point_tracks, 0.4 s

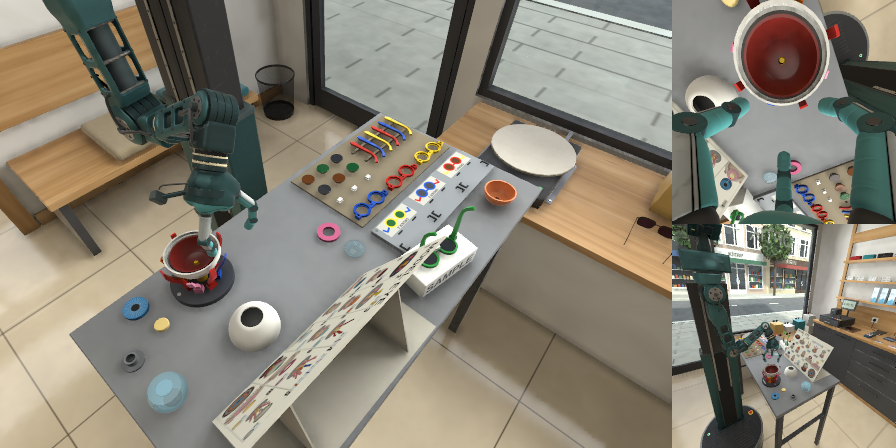R -231 12 801, -6 65 76, 17 -74 65, 88, tips 0 -53 152, 45 26 152, -46 26 152. Base. Camera 759, 1 -66 -75
0: (210.2, 186.0, 0.711)
1: (210.9, 249.9, 0.766)
2: (229.8, 209.5, 0.837)
3: (0.000, -0.053, 0.152)
4: (0.045, 0.026, 0.152)
5: (-0.046, 0.026, 0.152)
base: (0.000, 0.000, 0.000)

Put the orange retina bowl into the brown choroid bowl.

0: (211.2, 185.2, 0.711)
1: (211.6, 249.3, 0.767)
2: (230.6, 208.9, 0.838)
4: (0.046, 0.026, 0.152)
base: (-0.122, 0.000, 0.002)
